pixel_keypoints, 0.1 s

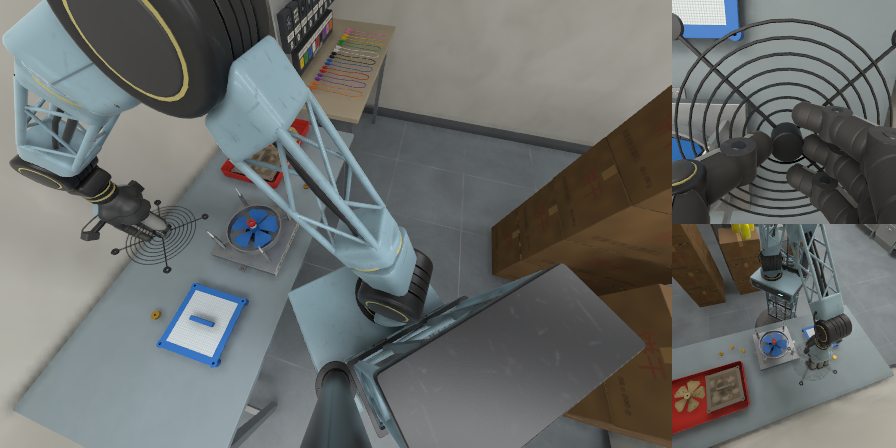R -531 17 664, -3 48 88, -95 -29 13, 24, tips 0 -22 175, 30 15 176, 0 26 179, -30 14 176. Camera 804, 0 -49 -87

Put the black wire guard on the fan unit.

R315462514347498512339495510t500508497i500500500m500485496r500501500
